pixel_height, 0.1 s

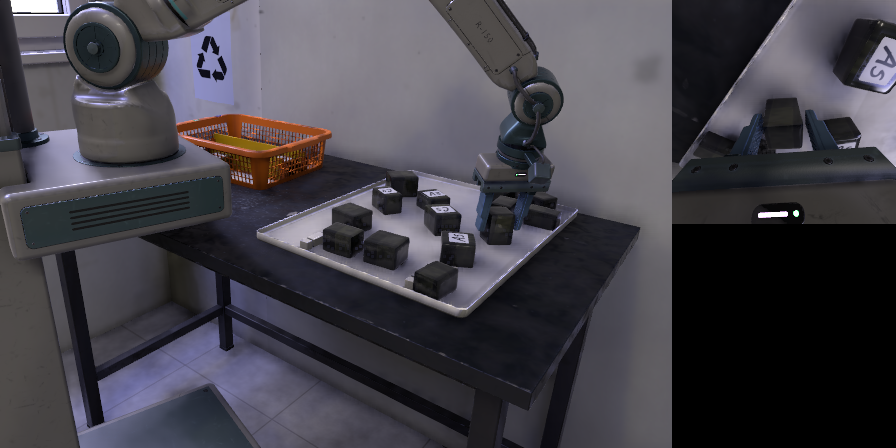R 284 337 842, -3 98 22, -99 0 -13, 52. Base. Camera 379, 1 38 92, 100 -3 0

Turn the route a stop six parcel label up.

R495219042450500494500
